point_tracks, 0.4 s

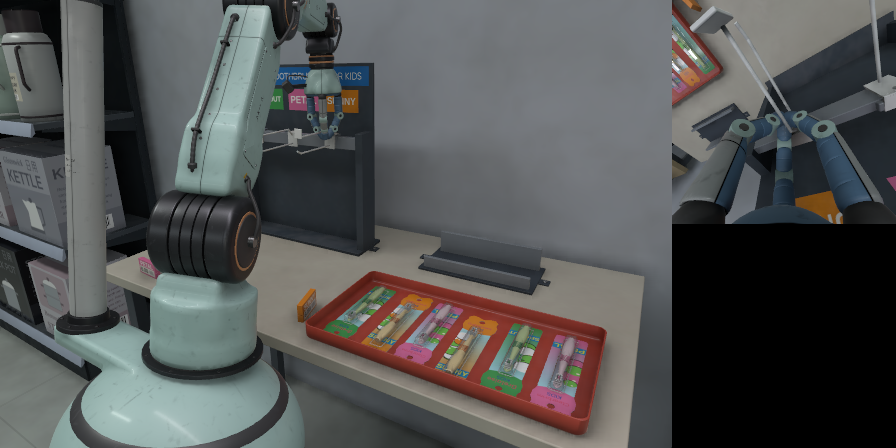R -26 -221 1134, 4 94 34, 4 -34 94, 0, tips 0 -5 147, 5 4 148, -6 4 147. Base. Camera 493, -3 -94 -34
0: (321.6, 80.8, 1.094)
1: (323.9, 132.9, 1.125)
2: (324.4, 131.6, 1.144)
3: (0.000, -0.005, 0.147)
4: (0.005, 0.004, 0.148)
5: (-0.006, 0.004, 0.147)
base: (0.000, 0.000, 0.000)

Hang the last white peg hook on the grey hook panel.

0: (321.6, 81.3, 1.093)
1: (323.8, 133.8, 1.118)
2: (324.6, 131.7, 1.149)
3: (0.000, -0.020, 0.146)
4: (0.016, 0.009, 0.146)
5: (-0.017, 0.009, 0.146)
